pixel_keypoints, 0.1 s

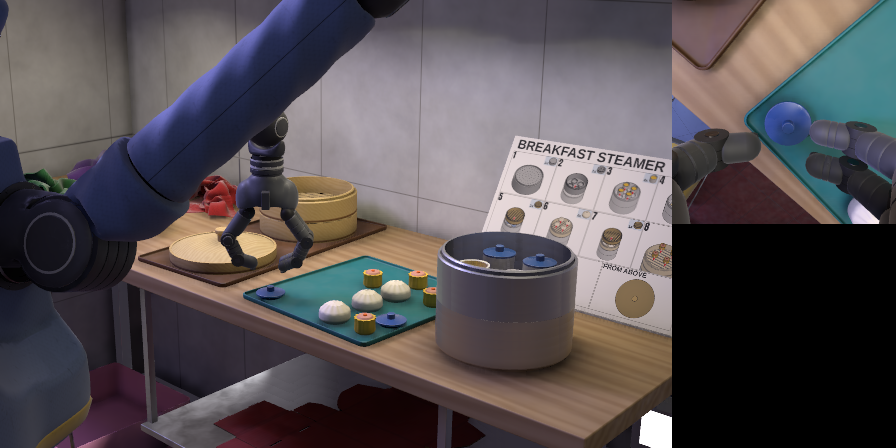R -125 80 1769, -1 96 27, 100 1 1, 38, tips 0 -30 159, 15 30 161, -15 30 161. Base. Camera 1455, 0 -96 -28

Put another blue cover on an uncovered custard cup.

R430469500418563500442563500t500506500i500492499m500492499 B500500500
